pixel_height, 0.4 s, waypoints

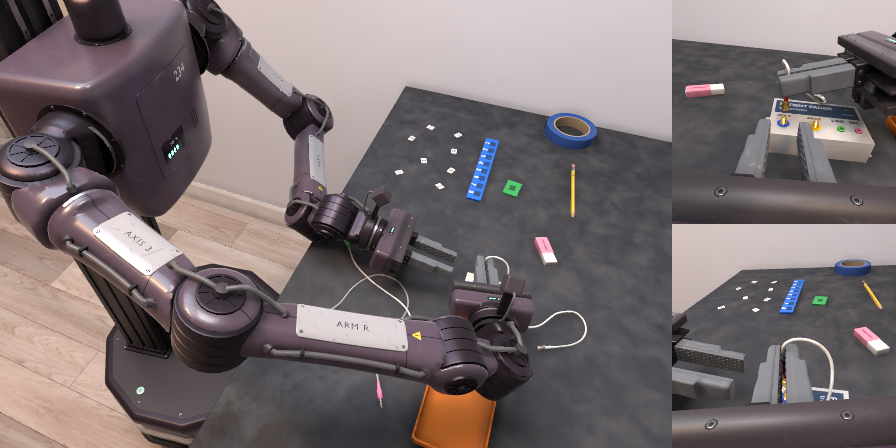R 240 623 488, 17 21 96, 98 0 -17, 3. L 186 647 511, 92 19 -34, -35 0 -94, 24. Camera 706, 0 73 68, 100 0 0

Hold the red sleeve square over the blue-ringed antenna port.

R482267075500500500498 L446262059
